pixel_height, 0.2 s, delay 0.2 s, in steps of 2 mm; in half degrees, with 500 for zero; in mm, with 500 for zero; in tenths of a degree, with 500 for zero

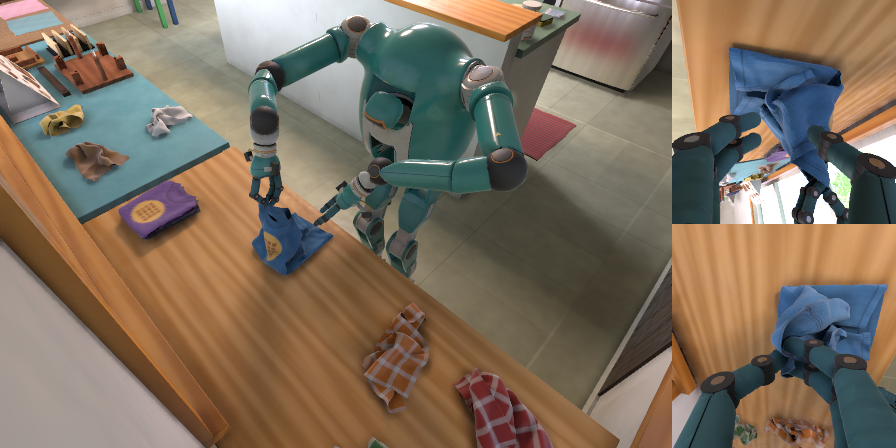R -199 795 794, -8 95 -29, 63 27 72, 0, tips 0 -5 142, 12 8 145, -12 7 144. L -42 854 795, -67 75 1, -35 -30 -89, 45, tips 0 32 145, 12 -31 147, -12 -30 147. Base. Camera 1761, 0 74 67, 100 0 0

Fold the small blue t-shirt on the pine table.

R265202484t500521487i500483492m500482491 L316213455514474503498t500499500i500501500m500501500 B500500500
